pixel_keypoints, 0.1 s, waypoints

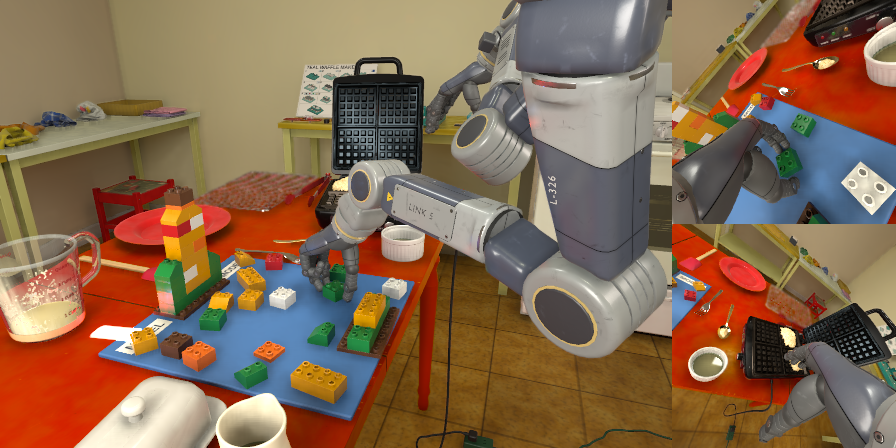R 247 -194 984, 3 93 35, -79 -20 59, 96, tips 15 -12 123, 21 106 124, 4 106 125, -13 107 122, -28 104 102. L -2 109 812, 3 94 35, 69 24 -69, 44, tips 15 -17 124, 23 -76 125, 6 -76 125, -10 -40 66, -22 -39 60. Base. Camera 414, -2 -93 -35

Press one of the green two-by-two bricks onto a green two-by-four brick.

R622268499645362499593355499t500500500 L496495500509601505487587495t500494500i500506500m500506500r500500500l501499500 B500500500
